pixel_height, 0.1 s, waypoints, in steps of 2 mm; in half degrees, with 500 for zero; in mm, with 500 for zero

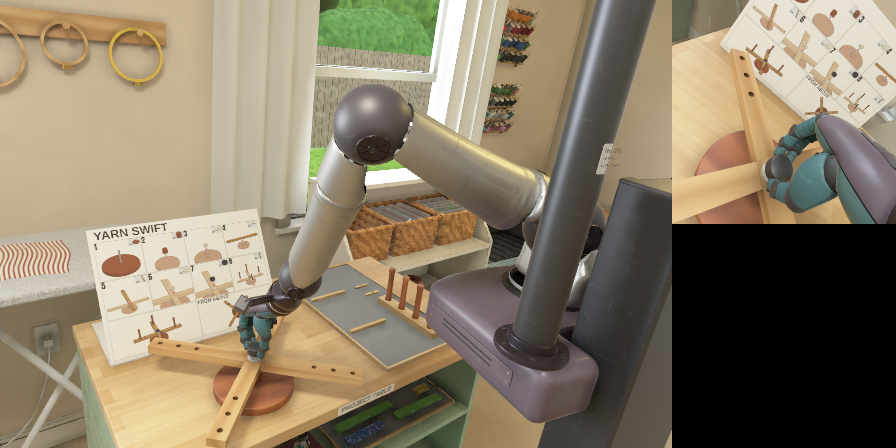R -110 596 840, 1 100 0, -66 0 75, 25, tips 16 26 124, 24 66 125, 6 66 125, -10 42 56, -22 41 51. Camera 1479, 3 35 94, 100 -9 0

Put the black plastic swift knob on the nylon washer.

R255347441500568500486t501527491i498487496m500487495r500500500l501500500
